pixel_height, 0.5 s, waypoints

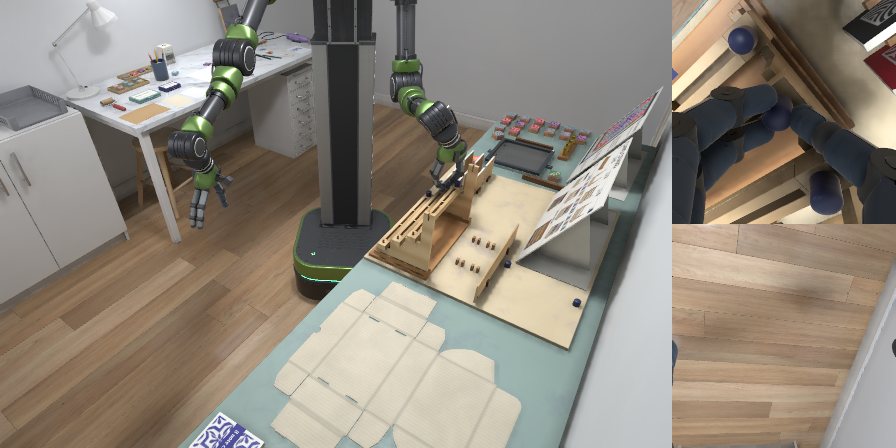R -387 777 1065, -5 98 -18, -32 -19 -93, 126, tips 0 -75 146, 12 74 147, -12 74 147. L 324 782 1197, -7 100 -2, 98 7 16, 7, tips 0 11 145, 12 -13 146, -12 -13 147. Base. Camera 914, -2 61 79, 100 3 0

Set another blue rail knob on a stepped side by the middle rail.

R210212137500500500500 L444184128500500500493t500494497i500506498m500506498 B500500500
